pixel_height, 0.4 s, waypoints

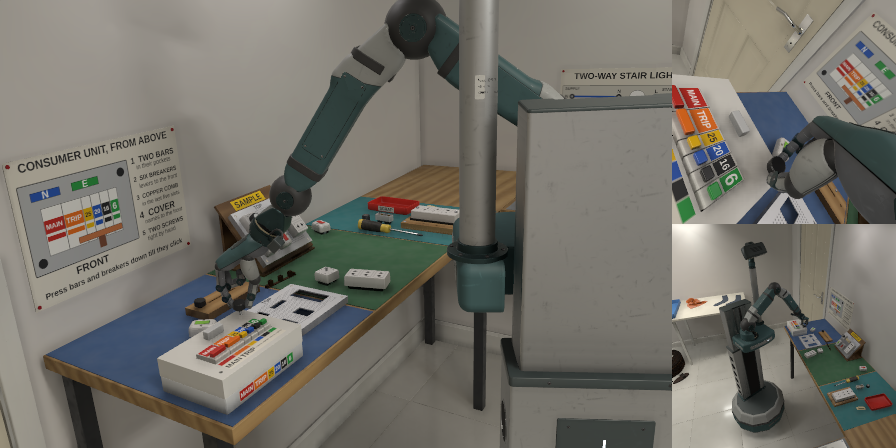R -214 494 1085, 0 100 2, -98 -1 19, 8, tips 16 31 124, 16 64 125, 7 45 62. Base. Camera 586, -2 31 95, 100 6 0

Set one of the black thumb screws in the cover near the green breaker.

R241300092500500500492t502519494i503481494m500500500 B500500500
